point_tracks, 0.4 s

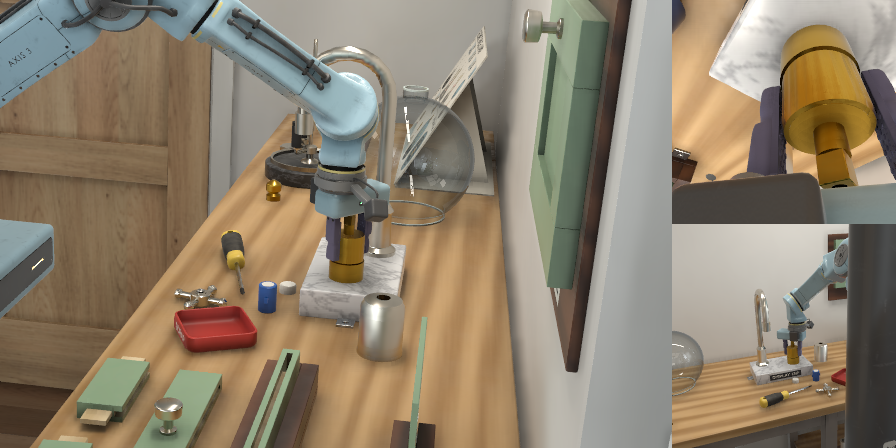R 0 36 1449, -6 95 31, 73 -17 66, 44. Base. Camera 1415, 6 -95 -32
0: (340.8, 163.7, 1.411)
1: (317.6, 253.7, 1.428)
2: (352.2, 244.9, 1.470)
base: (0.000, 0.000, 0.000)

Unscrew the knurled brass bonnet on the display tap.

0: (342.9, 163.6, 1.409)
1: (324.9, 253.9, 1.426)
2: (349.3, 244.7, 1.467)
